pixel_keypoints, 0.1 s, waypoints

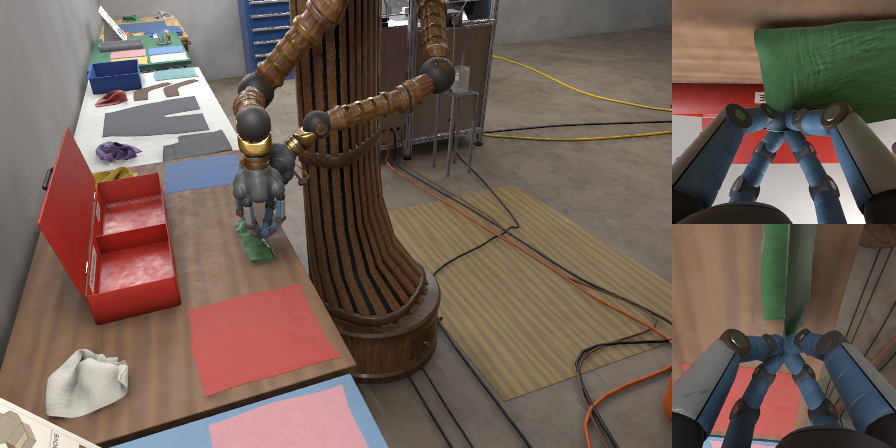R -188 19 1267, 0 87 49, 94 17 -30, 2, tips 0 -11 177, 11 0 177, 0 10 175, -10 -1 175. L -264 -93 1422, -75 66 3, 65 74 -15, 5, tips 0 13 176, 10 2 174, -2 -11 175, -12 0 174. Base. Camera 1599, -3 -86 -51

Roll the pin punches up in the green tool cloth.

R413452495415514495421517496t500509495i486500491m500489493r511501493 L428413495400461498397454497t500493495i490497493m501512493r511501493 B500500500
